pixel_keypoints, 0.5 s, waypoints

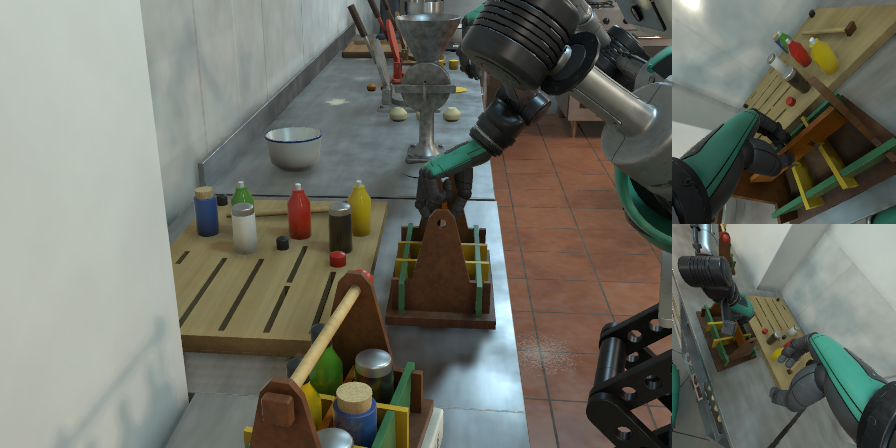R 264 -267 1310, -3 94 33, -88 13 -45, 40, tips 15 19 124, 24 74 125, 6 75 125, -10 40 67, -21 39 60. L 166 -3 1178, -4 98 21, 98 8 -19, 3, tips 15 -37 125, 24 -55 125, 7 -54 126, -10 -43 56, -22 -42 51. Base. Camera 549, -3 -93 -36

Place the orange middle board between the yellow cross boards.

R657163500664269501635271499t500500500i500500500m500500500r500500499l500500500 L610390504610505503598504503t502481493i498508497m498510495r500500500l500500500 B500500500
